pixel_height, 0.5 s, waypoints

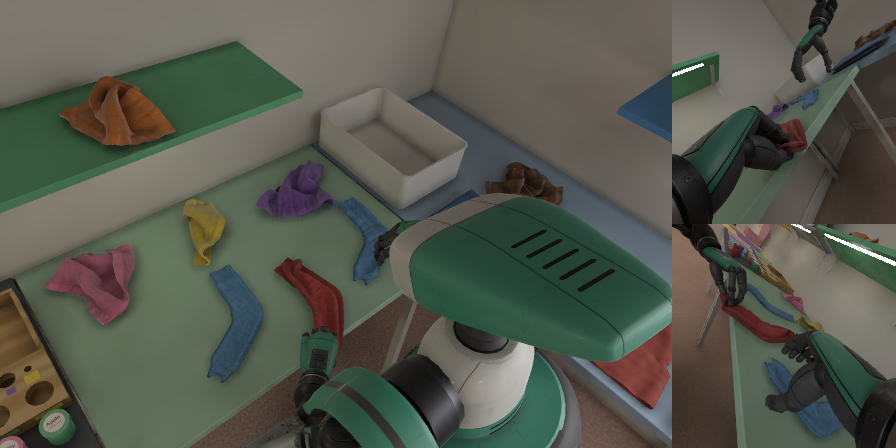R 230 940 776, -31 95 -6, -94 -32 -14, 71, tips 15 4 124, 21 89 125, 4 89 125, -13 90 122, -27 91 108. L 72 998 578, 8 78 62, -9 63 -77, 0, tips 14 -38 125, 22 -52 126, 3 -51 125, -12 -47 122, -27 -49 109. Base. Camera 1015, 6 72 69, 100 -9 0

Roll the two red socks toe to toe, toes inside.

R394262074500500500499t500500500i500500500m500500500r500500500l500500500 L328342021464501505500t502481493i498511496m501505498r500500500l500500500 B500501500
